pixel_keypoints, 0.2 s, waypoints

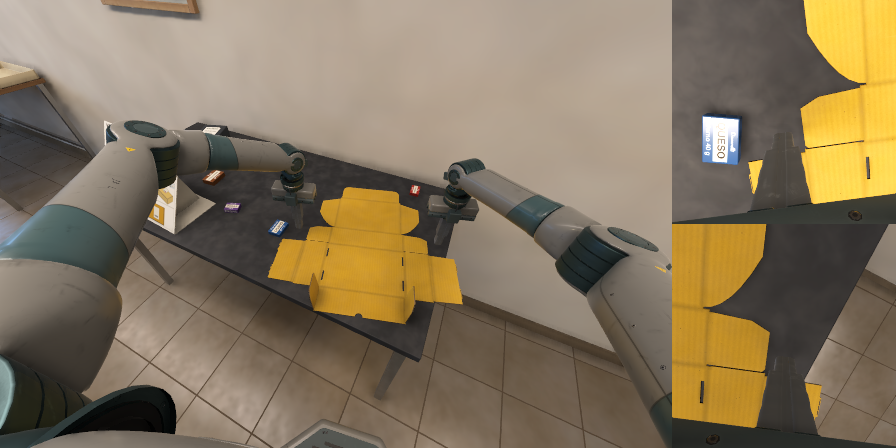R 335 52 863, 0 70 72, 99 11 -11, 0. L -127 -1 913, 1 69 72, 99 11 -11, 0. Base. Head 15 46. Camera 709, 0 -69 -72

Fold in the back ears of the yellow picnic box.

R610486510595525509602526509 L460463509 B500500500 E499500
